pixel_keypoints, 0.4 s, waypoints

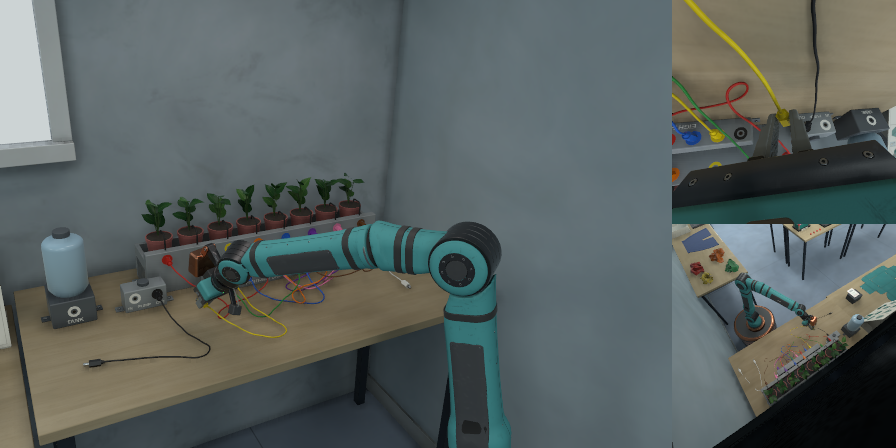R -347 204 1570, -53 51 68, -66 27 -71, 16. Camera 910, 5 -91 -40

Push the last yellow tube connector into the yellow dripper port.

R405539518393567517387570526
